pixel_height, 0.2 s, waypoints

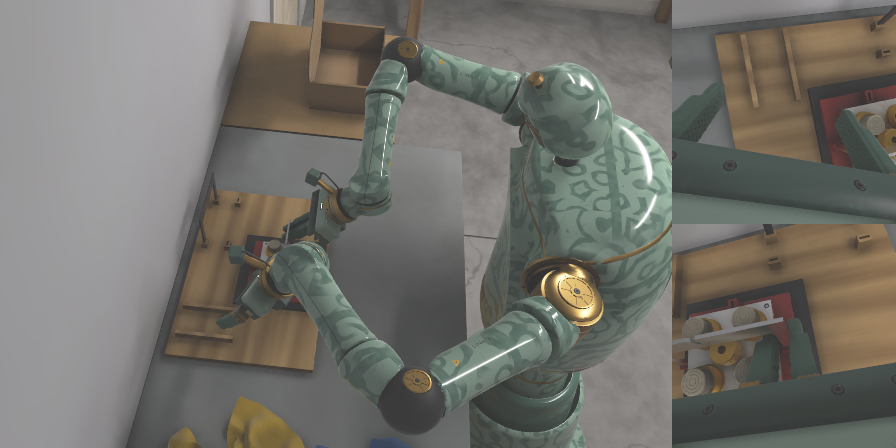R -27 1158 975, -73 68 6, 8 0 100, 11. L -106 1113 777, -51 82 26, 46 0 89, 110. Camera 1234, 4 75 65, 100 -6 0

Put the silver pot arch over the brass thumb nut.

R289232076500500499504 L241298121500500500500
